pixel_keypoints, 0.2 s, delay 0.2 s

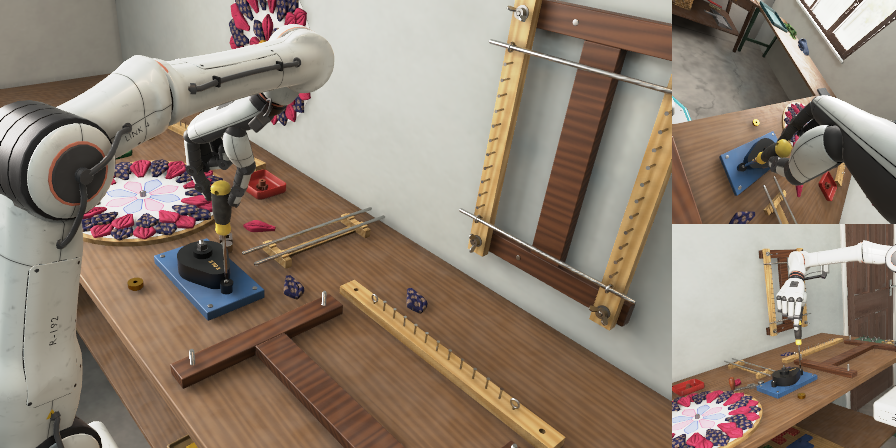R -199 -56 1051, -5 80 60, -95 -23 23, 12, tips 27 42 176, 26 88 178, 9 64 89, -14 61 79, -31 59 73. Base. Camera 1524, 5 -86 -50

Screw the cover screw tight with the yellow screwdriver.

R381365505391458505381454503t504536487i502465486m500499501r499500500l501500501
